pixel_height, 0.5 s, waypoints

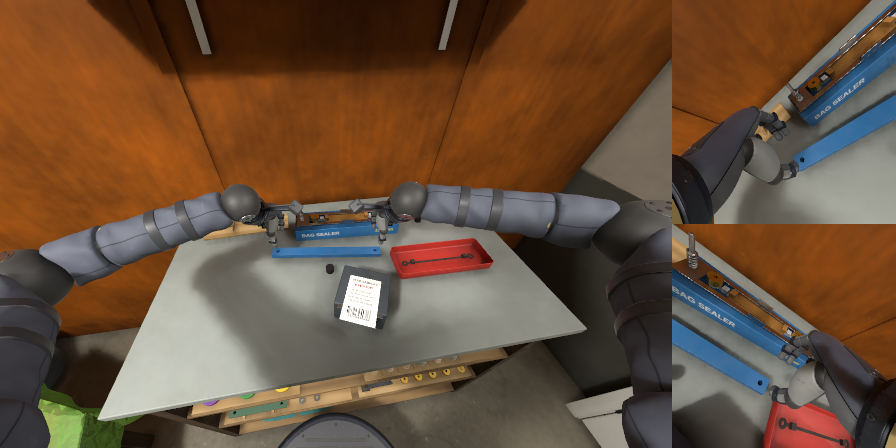R 125 462 459, 0 100 1, -5 -1 100, 44, tips 15 18 124, 24 76 125, 6 76 125, -10 40 66, -21 39 59. L -171 462 450, 0 100 0, 1 0 -100, 44, tips 15 -17 124, 23 -76 125, 6 -76 126, -10 -40 66, -21 -39 60. Base. Head 0 43. Camera 548, 0 68 73, 100 0 0

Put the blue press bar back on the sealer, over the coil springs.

R375244044499502500501t500500500i500500500m500500499r500500500l500500499 L276245045500499500501t501501500i500500500m500500500r500500500l500500500 B500500500 E501500
